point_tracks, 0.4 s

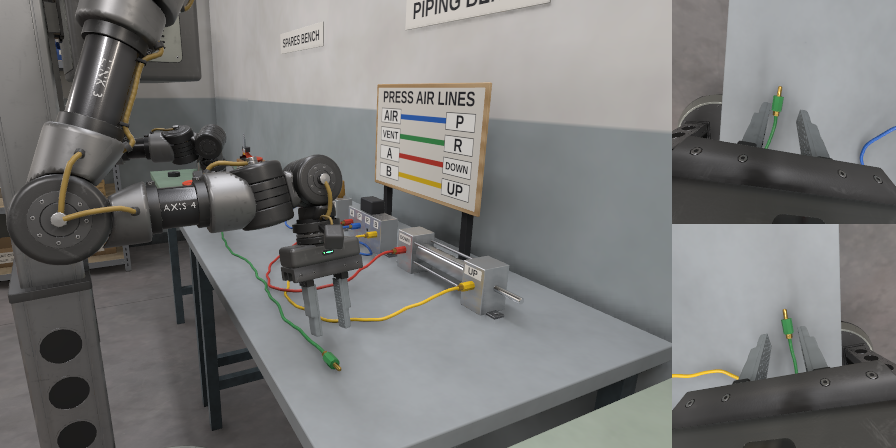R -8 145 684, 14 99 6, -86 15 -49, 36. L -333 -41 1325, -4 83 55, 92 -19 35, 35. Base. Camera 394, 1 -96 -28
0: (317.8, 241.3, 0.677)
1: (345.5, 317.2, 0.698)
2: (312.2, 327.0, 0.670)
10: (213.4, 170.9, 1.259)
11: (227.6, 206.9, 1.335)
12: (208.0, 210.5, 1.315)
base: (0.000, 0.000, 0.000)

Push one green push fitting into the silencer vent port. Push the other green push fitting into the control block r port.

0: (318.6, 244.4, 0.674)
1: (345.2, 321.5, 0.693)
2: (310.8, 330.3, 0.667)
10: (213.4, 172.2, 1.262)
11: (226.3, 208.3, 1.339)
12: (206.8, 211.8, 1.316)
